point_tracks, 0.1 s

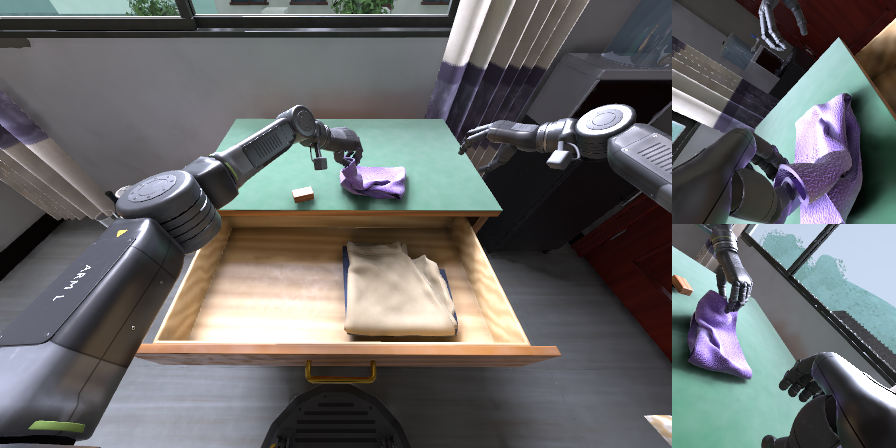R 362 -171 591, -21 33 92, -66 -75 11, 54, tips 15 13 124, 21 81 125, 4 81 125, -13 82 121, -27 84 110. L 41 -183 674, 15 32 93, -92 39 2, 1, tips 18 -43 122, 21 -61 126, 5 -58 125, -13 -52 122, -28 -54 109. Base. Head 0 39. Camera 630, 0 -65 -76
0: (516.4, 124.9, 0.480)
1: (482.9, 168.2, 0.587)
2: (462.6, 148.2, 0.595)
3: (0.015, 0.013, 0.124)
4: (0.021, 0.081, 0.125)
5: (0.004, 0.081, 0.125)
6: (-0.013, 0.082, 0.121)
7: (-0.027, 0.084, 0.110)
10: (344.1, 134.5, 0.562)
11: (345.5, 163.6, 0.674)
12: (351.9, 160.8, 0.674)
13: (0.018, -0.043, 0.122)
14: (0.021, -0.061, 0.126)
15: (0.005, -0.058, 0.125)
16: (-0.013, -0.052, 0.122)
17: (-0.028, -0.054, 0.109)
base: (0.000, 0.000, 0.000)
head: (0.000, 0.680)

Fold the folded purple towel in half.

0: (516.3, 124.9, 0.480)
1: (482.9, 168.2, 0.587)
2: (462.6, 148.2, 0.595)
6: (-0.013, 0.081, 0.121)
7: (-0.027, 0.083, 0.110)
10: (344.4, 134.1, 0.560)
11: (346.0, 163.1, 0.673)
12: (352.2, 160.5, 0.672)
13: (0.022, -0.078, 0.100)
14: (0.019, -0.032, 0.113)
15: (0.004, -0.046, 0.119)
